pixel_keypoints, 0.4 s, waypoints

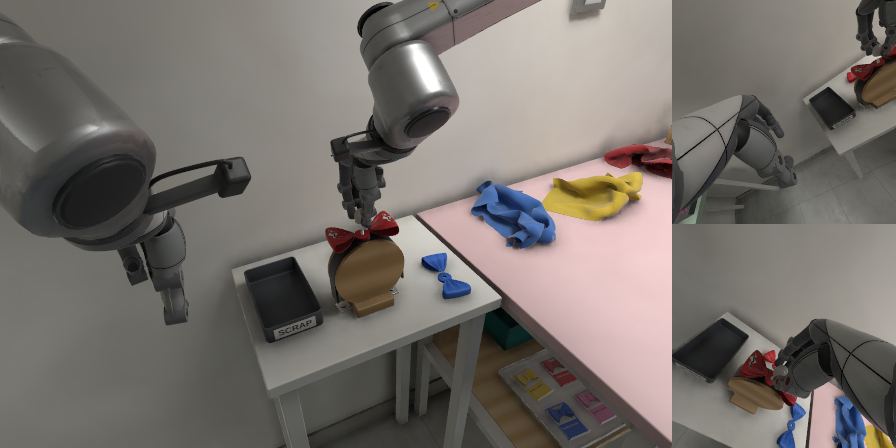R 39 -16 622, 7 82 56, -39 -50 78, 13, tips 16 36 134, 26 65 136, 7 66 136, -11 46 62. L -161 72 420, 8 83 56, 41 48 -77, 19, tips 16 -26 123, 17 -76 123, 7 -47 80, -11 -43 72. Base. Camera 520, -7 -83 -56

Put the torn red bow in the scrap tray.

R528369500534484508529475492t501507498i499496499m500496499r500500501 L317446525t500500500i500500500m500500500r500500500 B500500500
